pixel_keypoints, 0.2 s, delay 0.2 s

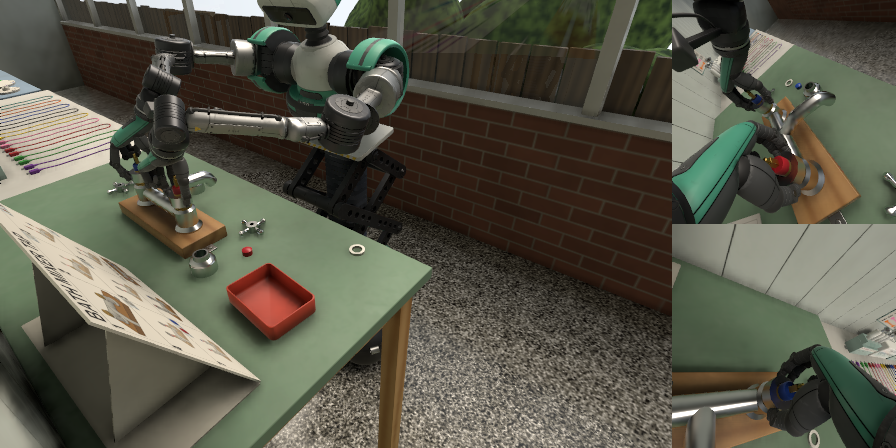R -468 -123 957, 4 82 57, -97 18 -19, 39, tips 15 18 124, 23 72 125, 6 71 125, -10 40 65, -21 39 58. L -333 -59 856, 5 83 56, 71 37 -61, 39, tips 15 -18 124, 24 -72 125, 6 -72 126, -10 -41 64, -21 -40 58. Base. Camera 1380, -4 -82 -56

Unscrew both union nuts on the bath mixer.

R288350500312416511297428490t501520496i499491498m500492498r500500496l501500497 L328377499353455522334458478t502481496i499508498m500510497r500500496l500500496 B500500500
